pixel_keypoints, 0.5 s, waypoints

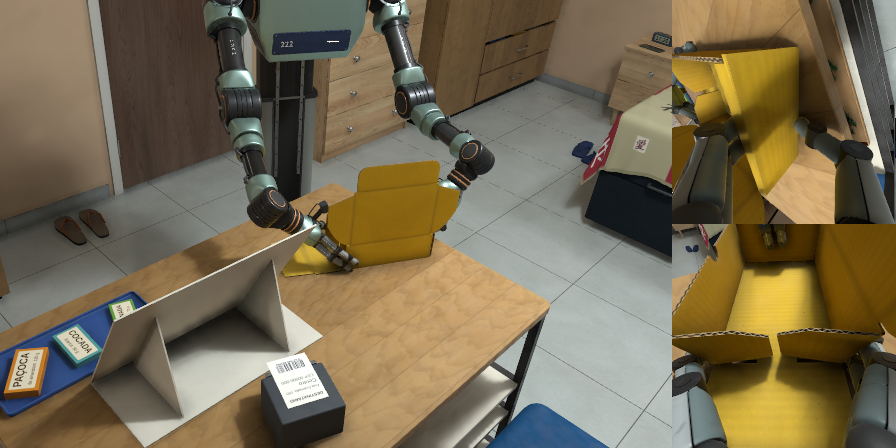R 9 57 1597, 70 40 59, 35 53 -77, 126, tips 0 -92 135, 12 76 144, -12 73 146. L 215 15 1669, -61 78 13, 72 48 50, 26, tips 0 20 144, 12 -24 147, -12 -23 147. Base. Camera 955, 7 -83 -56

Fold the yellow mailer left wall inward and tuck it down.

R467504500493509500513558500t500515508i500488505m500491503 L610453500588514501575500499t500506502i500497500m500499499 B500500500
